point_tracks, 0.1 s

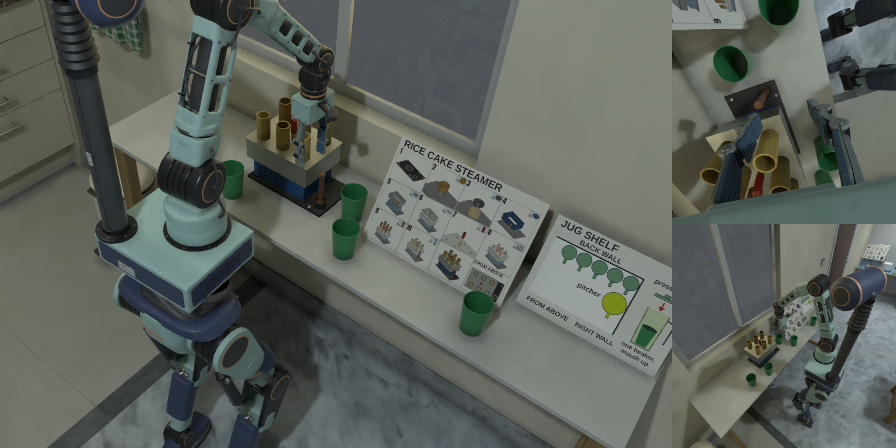R -66 -185 1754, -6 72 69, -65 50 -58, 70. Base. Camera 1308, 6 -72 -69
0: (311.4, 113.4, 1.671)
1: (321.0, 144.4, 1.780)
2: (297.9, 159.4, 1.728)
base: (0.000, 0.000, 0.000)

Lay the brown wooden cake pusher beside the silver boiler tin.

0: (301.1, 113.4, 1.630)
1: (311.3, 145.6, 1.738)
2: (287.2, 160.7, 1.686)
